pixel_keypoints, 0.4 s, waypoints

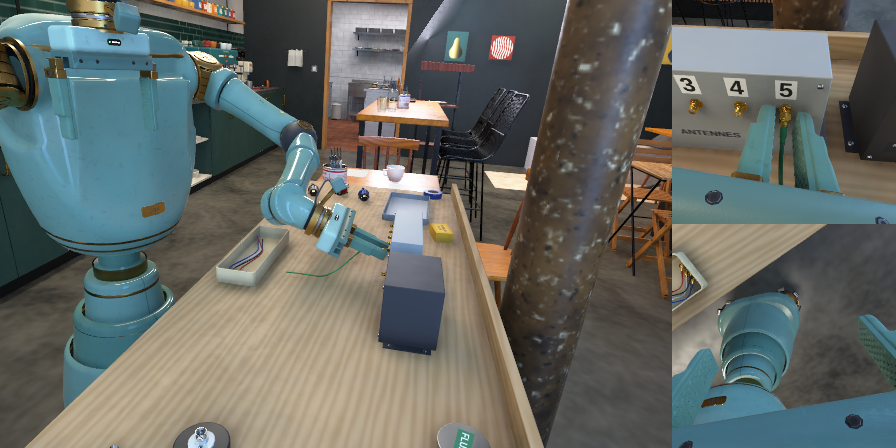R -309 -137 588, -5 94 35, -50 28 -82, 110. L 89 51 837, 90 42 6, -19 52 -83, 15. Base. Camera 1255, 5 -94 -35

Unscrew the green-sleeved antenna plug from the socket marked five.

R266210500318346500230358500 L485518474542550511544523486 B500500500
